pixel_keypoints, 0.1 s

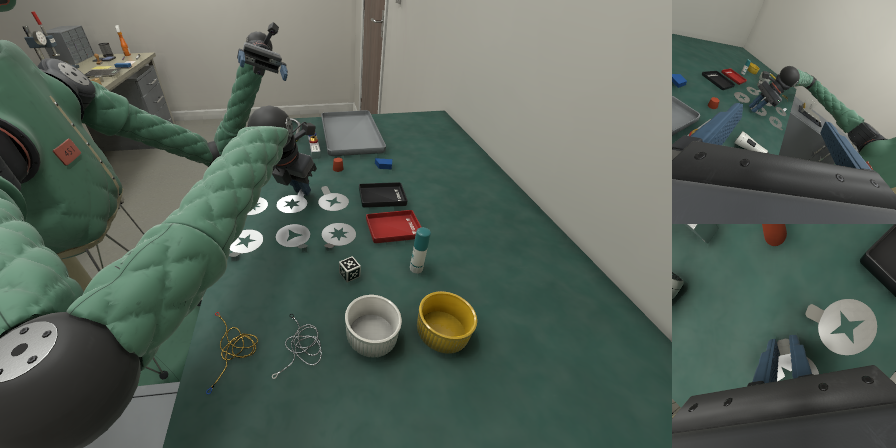R -86 -90 826, 21 48 85, 87 30 -39, 17. L -204 -440 928, 24 68 -69, -90 -12 -42, 110. Camera 471, -1 -77 -63

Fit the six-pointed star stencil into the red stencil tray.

R449394490462439488468443495 L425248500405257500450279500
